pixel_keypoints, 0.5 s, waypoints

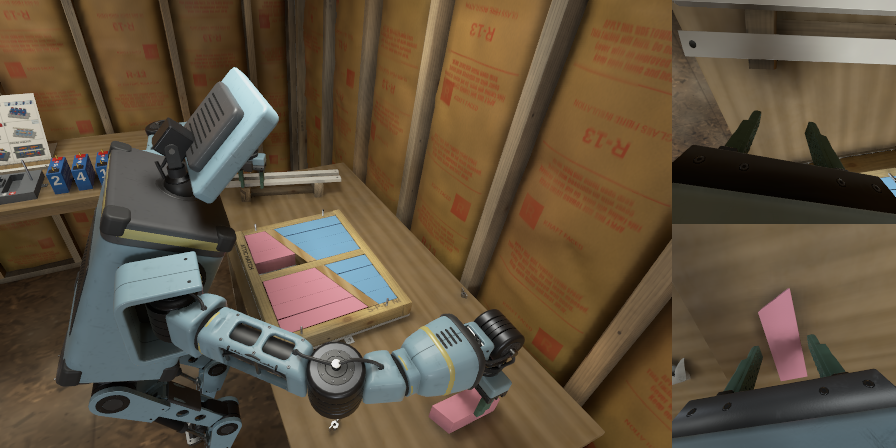R 286 371 813, -4 80 59, -41 -56 72, 64. L -318 -151 1424, -4 80 59, 100 4 0, 63. Base. Camera 843, 4 -81 -59

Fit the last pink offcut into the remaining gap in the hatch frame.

R641718523639790522615740520 L413397500 B500500500
